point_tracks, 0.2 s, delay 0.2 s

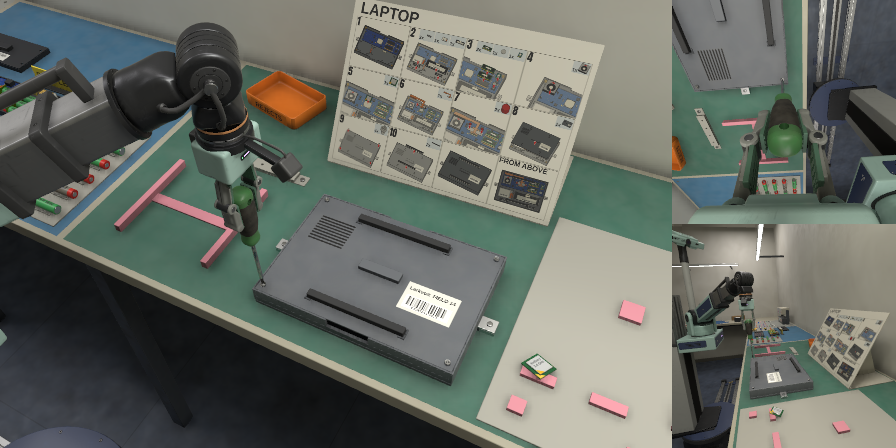R -126 -19 860, 5 67 74, -51 65 -56, 31. Base. Camera 820, -6 -67 -74
0: (225.6, 140.5, 0.771)
1: (252.8, 196.8, 0.874)
2: (230.4, 220.9, 0.846)
base: (0.000, 0.000, 0.000)

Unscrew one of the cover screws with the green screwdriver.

0: (225.6, 136.9, 0.770)
1: (257.3, 203.8, 0.860)
2: (226.5, 206.9, 0.859)
